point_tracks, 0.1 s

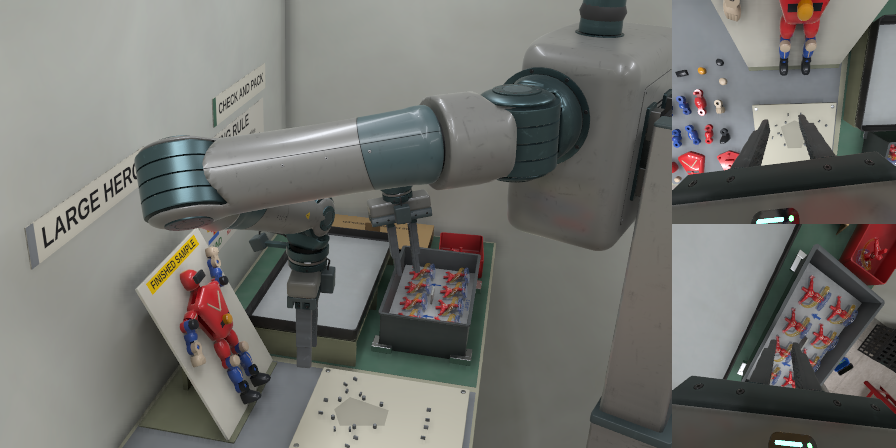R 156 95 1704, 15 92 37, 98 -19 6, 28. L -50 217 1347, -2 91 41, 12 -41 91, 54. Base. Camera 907, 2 -91 -41
0: (399.5, 216.3, 1.659)
1: (395.5, 268.8, 1.703)
2: (417.0, 264.6, 1.705)
10: (306.4, 287.8, 1.297)
11: (309.2, 337.1, 1.380)
12: (302.7, 360.8, 1.313)
base: (0.000, 0.000, 0.000)

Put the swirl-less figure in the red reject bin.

0: (366.5, 202.4, 1.678)
1: (360.8, 255.5, 1.716)
2: (380.1, 250.0, 1.734)
10: (306.6, 287.7, 1.297)
11: (309.3, 337.0, 1.380)
12: (302.8, 360.7, 1.313)
